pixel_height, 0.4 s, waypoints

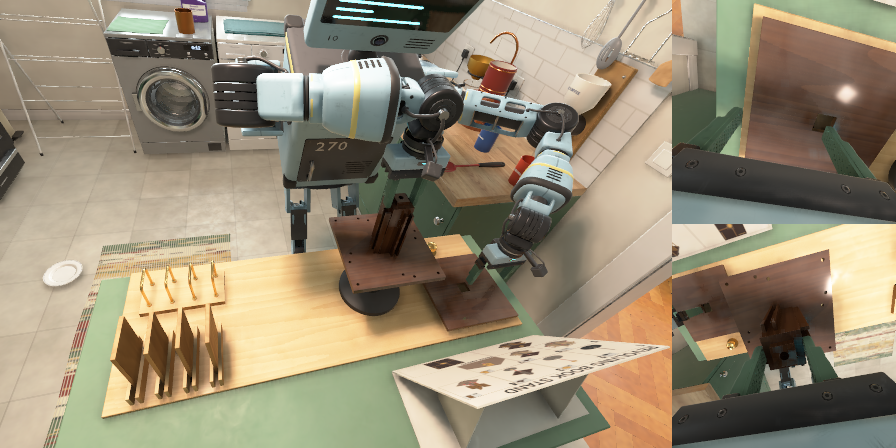R 189 410 506, 0 100 0, -97 0 -25, 48. L 518 677 533, 0 100 0, -97 0 -25, 104. Base. Camera 749, 9 70 71, 99 -13 0

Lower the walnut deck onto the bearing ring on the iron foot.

R390226259500500500488 L487276072
